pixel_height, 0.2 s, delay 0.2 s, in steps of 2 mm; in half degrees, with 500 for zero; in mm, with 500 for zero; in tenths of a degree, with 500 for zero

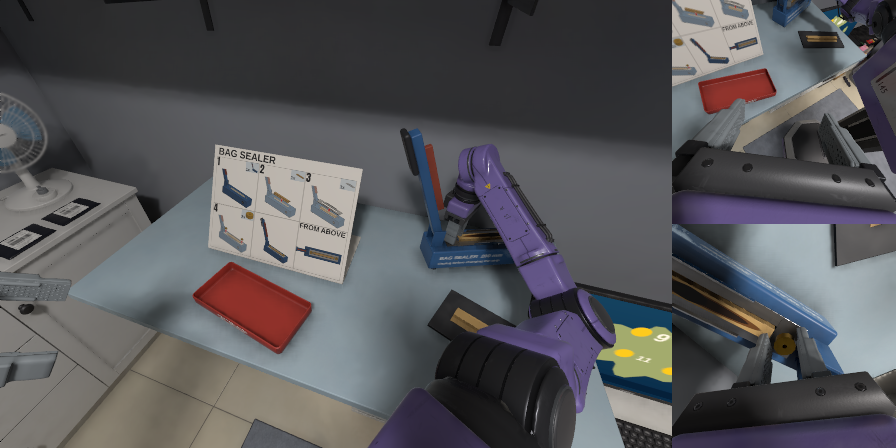R 314 515 557, 0 100 0, -70 1 -72, 33. L -315 285 165, 69 62 37, 50 -3 -87, 94. Base. Camera 1452, 0 65 76, 100 0 0

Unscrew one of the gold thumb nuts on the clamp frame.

R453232469500405500483 L046322584
